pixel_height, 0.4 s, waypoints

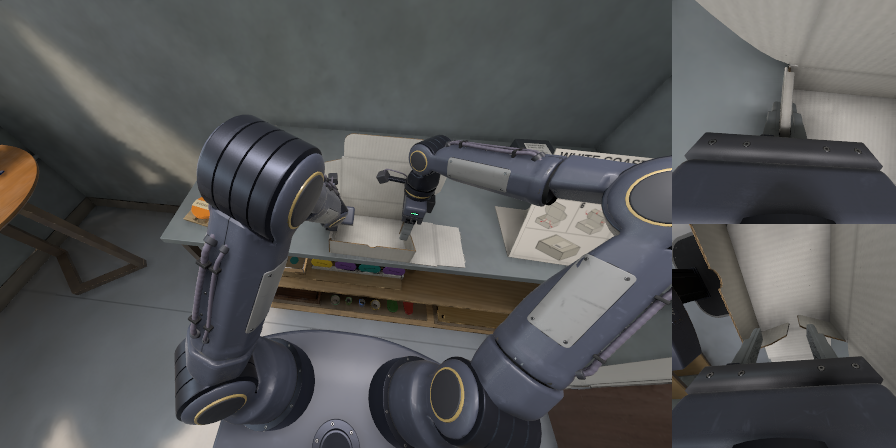R 188 550 389, -3 100 -8, 25 8 97, 64. L 1 611 460, 7 85 52, 99 0 -14, 10. Base. Head 7 54. Camera 635, 0 81 58, 100 0 0

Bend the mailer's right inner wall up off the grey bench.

R430217118501569498496 L335219011503500499499 B500500500 E501500
